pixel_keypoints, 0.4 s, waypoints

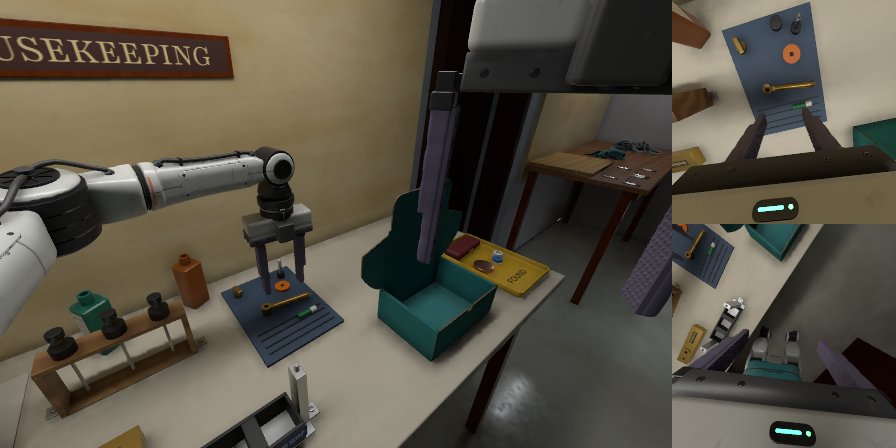R 141 31 215, 0 89 45, 90 19 -38, 128. L -115 126 628, 0 89 45, 85 -23 47, 66. Base. Camera 518, 0 -89 -45

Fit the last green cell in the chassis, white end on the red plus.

R747297500585527499814601500 L467542564484595562453618557 B500500500
